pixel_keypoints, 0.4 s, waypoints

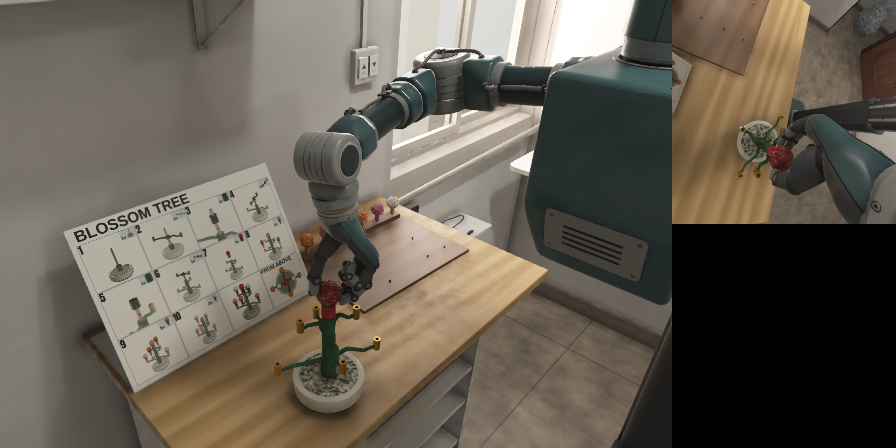R -10 104 792, -41 88 24, 83 26 50, 35, tips 15 22 124, 24 72 125, 7 72 125, -10 40 60, -21 40 55. Camera 703, 1 -87 -50

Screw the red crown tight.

R529503485481593507504604489t500506499i500497500m500497499r500501499l500500499
